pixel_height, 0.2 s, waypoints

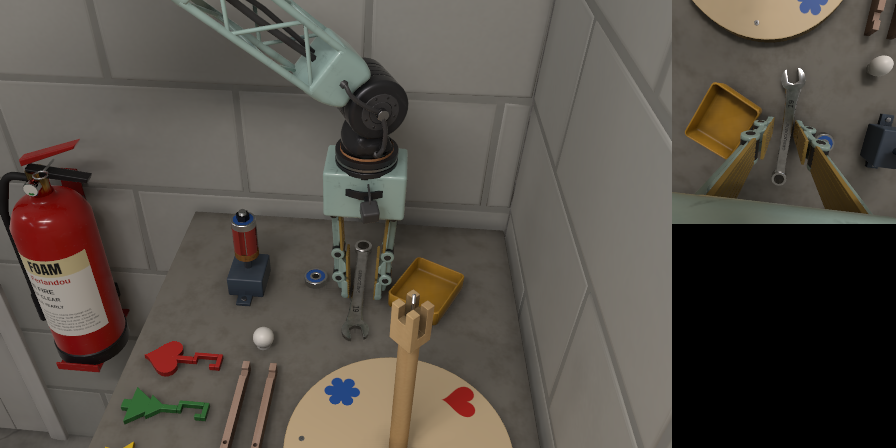R 44 731 770, 0 100 0, -100 0 10, 40. Base. Camera 756, 0 62 78, 100 0 0

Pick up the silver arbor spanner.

R361281025500500500460 B500500500
